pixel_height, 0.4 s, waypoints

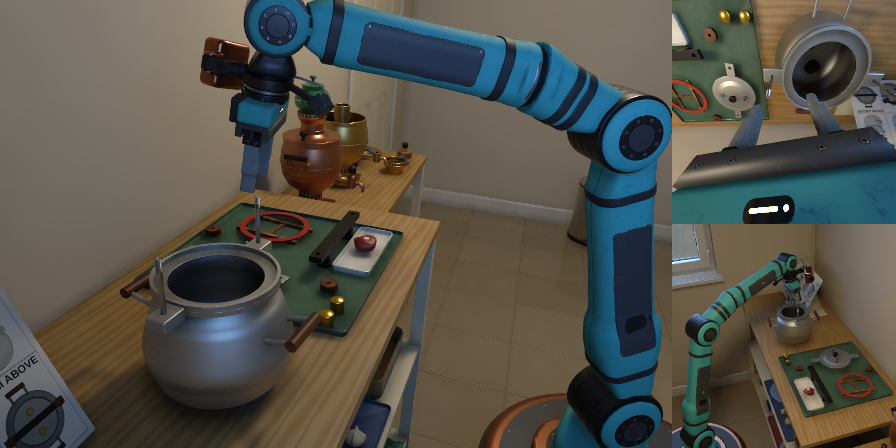R -110 283 782, -15 99 5, -14 3 -99, 62. Camera 601, 2 42 91, 100 -4 0

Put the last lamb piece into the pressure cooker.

R313176269508509531500
